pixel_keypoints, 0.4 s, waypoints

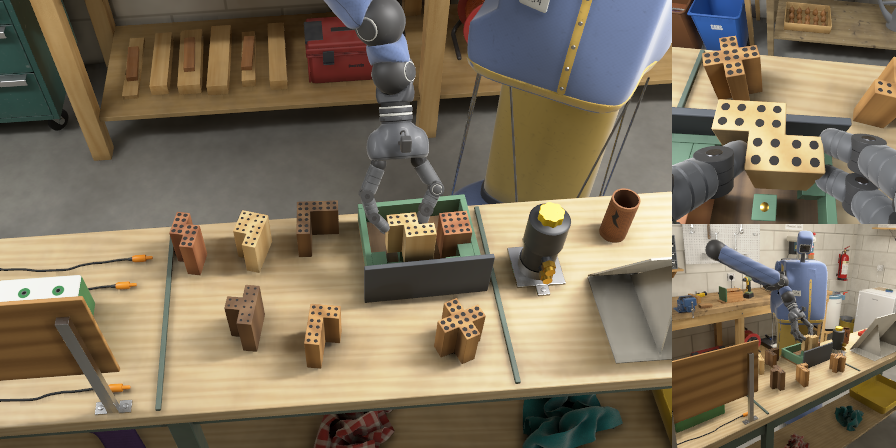R 121 -9 1404, 7 98 16, -100 8 -5, 49, tips 0 -36 176, 15 36 178, -15 36 178. Base. Camera 1258, -3 -62 -78

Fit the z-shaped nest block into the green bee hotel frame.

R561405512579500512550503512t500522494i500482496m500482496 B500500500
